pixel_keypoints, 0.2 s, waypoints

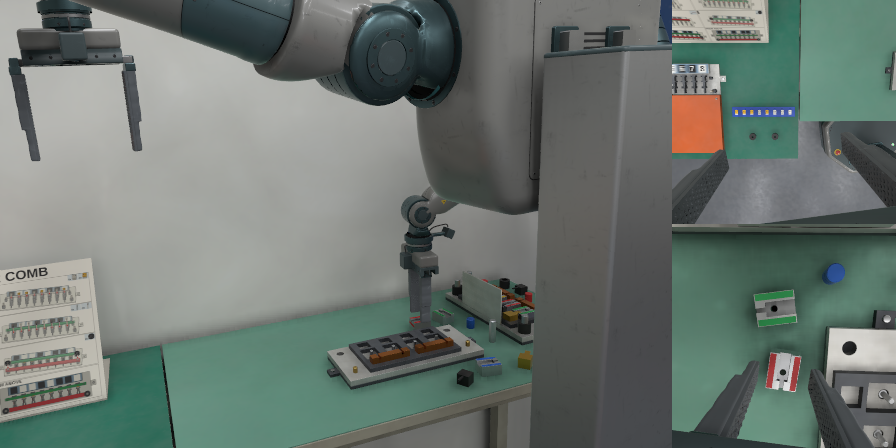R 210 221 1379, 5 97 24, 24 22 -94, 56. L -369 -114 819, 5 97 25, 88 -16 45, 128. Base. Camera 608, -5 -97 -25

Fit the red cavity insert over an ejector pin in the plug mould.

R582565501577624501588641501 L239260501304378500197392500 B500500500
